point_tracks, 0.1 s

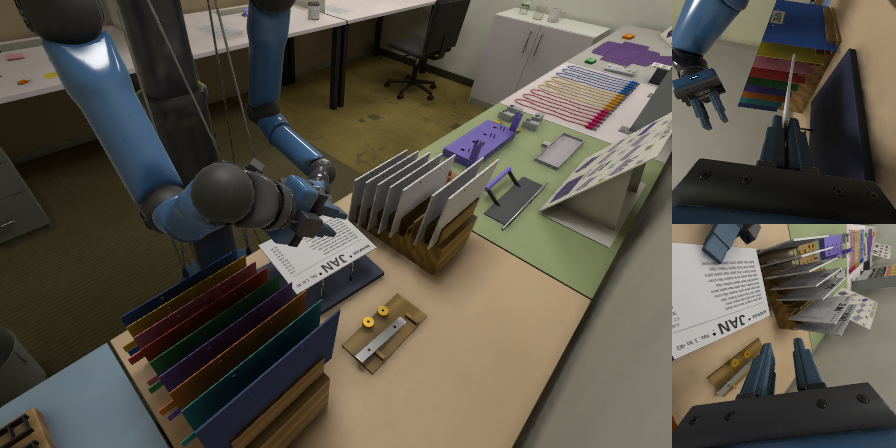R -6 -5 615, 59 14 79, 53 -81 -25, 26. L -70 8 810, -15 66 -73, -4 74 67, 8. Base. Camera 656, 5 -73 -68
0: (281.9, 207.8, 0.520)
1: (324.4, 230.9, 0.620)
2: (338.5, 209.1, 0.609)
10: (314.4, 194.7, 0.898)
11: (304.2, 231.1, 0.820)
12: (304.0, 222.0, 0.801)
base: (0.000, 0.000, 0.000)

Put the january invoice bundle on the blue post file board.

0: (281.9, 207.9, 0.520)
1: (324.5, 231.0, 0.620)
2: (338.5, 209.2, 0.609)
10: (315.6, 196.7, 0.897)
11: (305.6, 231.9, 0.815)
12: (305.4, 225.5, 0.802)
